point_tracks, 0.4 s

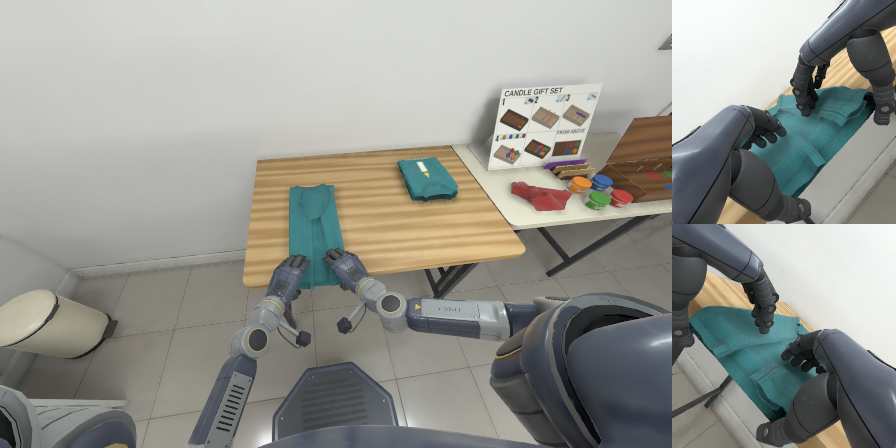R -4 146 697, -29 21 93, -50 -86 4, 80, tips 15 -1 124, 21 94 125, 4 94 125, -12 95 122, -27 94 107. L -100 158 685, 17 8 98, -26 96 -3, 79, tips 15 0 124, 21 -94 125, 4 -94 125, -13 -94 122, -28 -95 107. Base. Head -8 52. Camera 1439, 0 -61 -79
0: (347.2, 270.5, 0.585)
1: (342.2, 285.7, 0.695)
2: (325.5, 256.9, 0.699)
3: (0.015, -0.001, 0.124)
4: (0.021, 0.094, 0.125)
5: (0.004, 0.094, 0.125)
6: (-0.012, 0.095, 0.122)
7: (-0.027, 0.094, 0.107)
10: (286.0, 283.6, 0.567)
11: (296.8, 292.7, 0.683)
12: (305.8, 260.2, 0.686)
13: (0.015, 0.000, 0.124)
14: (0.021, -0.094, 0.125)
15: (0.004, -0.094, 0.125)
16: (-0.013, -0.094, 0.122)
17: (-0.028, -0.095, 0.107)
base: (0.000, 0.000, 0.000)
head: (-0.137, 0.908)

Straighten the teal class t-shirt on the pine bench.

0: (348.7, 270.4, 0.581)
1: (340.0, 280.4, 0.692)
2: (329.4, 262.0, 0.694)
3: (0.015, 0.018, 0.124)
4: (0.021, 0.073, 0.125)
5: (0.004, 0.074, 0.125)
6: (-0.012, 0.074, 0.122)
7: (-0.027, 0.077, 0.109)
10: (285.6, 284.5, 0.562)
11: (298.2, 287.4, 0.679)
12: (303.9, 266.9, 0.681)
13: (0.015, -0.019, 0.124)
14: (0.021, -0.075, 0.125)
15: (0.004, -0.076, 0.125)
16: (-0.013, -0.076, 0.122)
17: (-0.028, -0.078, 0.109)
